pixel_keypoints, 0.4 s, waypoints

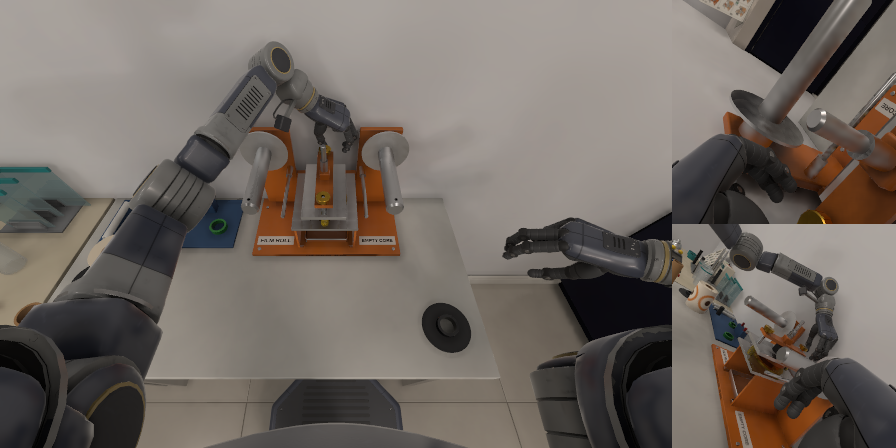R 338 68 452, -41 32 86, -77 -63 -13, 49, tips 15 15 125, 24 79 126, 6 79 125, -10 40 66, -21 39 59. L 0 -206 661, 6 36 93, -100 -5 8, 38, tips 11 -17 125, 24 -70 126, 6 -70 125, -10 -40 66, -21 -39 59. Base. Head 0 54. Camera 670, 0 -58 -81

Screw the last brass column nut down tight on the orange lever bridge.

R777532497700575499673537497t500499500i500500500m500500501r500500500l500500500 L498340463491393468510394469t507490499i500500500m500501500r500500500l501500500 B500500499
